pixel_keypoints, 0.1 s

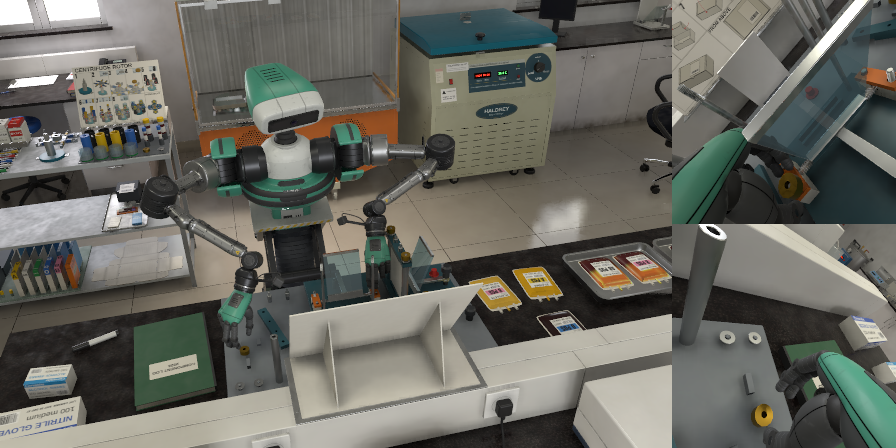R -262 318 1631, 5 85 53, -52 47 -71, 41, tips 15 19 124, 24 75 125, 6 75 125, -10 40 66, -21 39 60. L 115 174 1805, 9 86 51, 5 -51 86, 34, tips 15 -22 125, 24 -71 125, 7 -71 126, -10 -40 66, -21 -39 59. Base. Camera 1187, -4 -85 -52

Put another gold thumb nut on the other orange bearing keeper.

R401625505416664506399686503t500500500i500500500m500499500r499500500l501500500 L534534500t500500500i500500500m500500500r500500500l500500500 B500500500
